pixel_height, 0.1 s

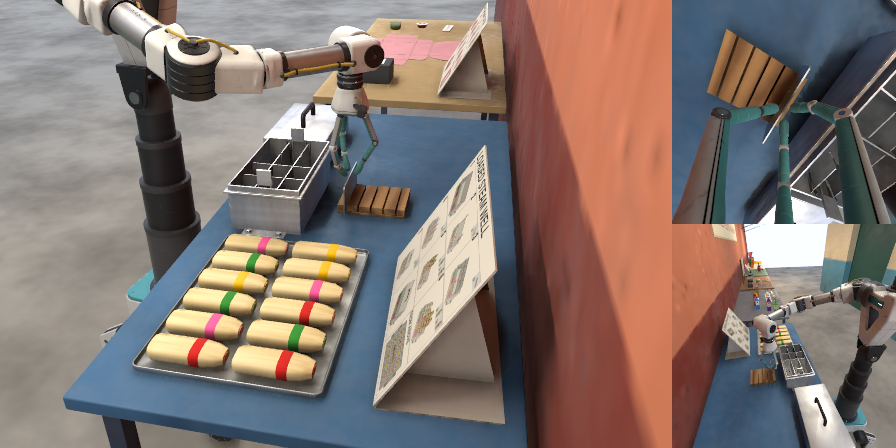R 25 600 1339, -1 100 0, -98 -1 22, 20, tips 0 -16 199, 15 8 199, -14 8 199. Base. Camera 689, -1 49 87, 100 1 0

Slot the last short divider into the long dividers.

R349175073500500500501t500500500i500500500m500501501 B500500500
